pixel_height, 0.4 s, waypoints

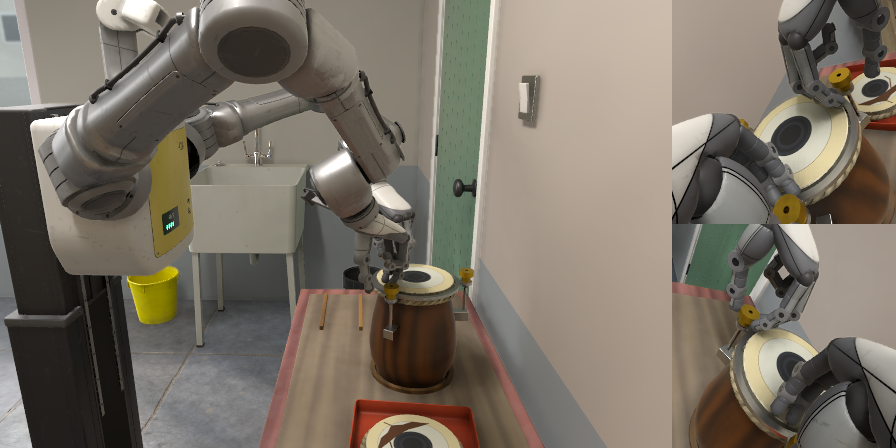R 77 358 844, 0 100 0, 77 0 64, 35, tips 14 25 134, 26 76 135, 7 77 135, -11 44 71. L 109 358 994, 0 100 0, -69 0 72, 21, tips 15 -32 134, 25 -68 135, 7 -70 135, -11 -47 60. Base. Camera 595, 0 28 96, 100 1 0

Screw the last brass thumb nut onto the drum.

R395289238500500500499t500500500i500500500m500500500r500500499 L387252238500500500485t500487497i498509497m500504499r500500500 B500500501
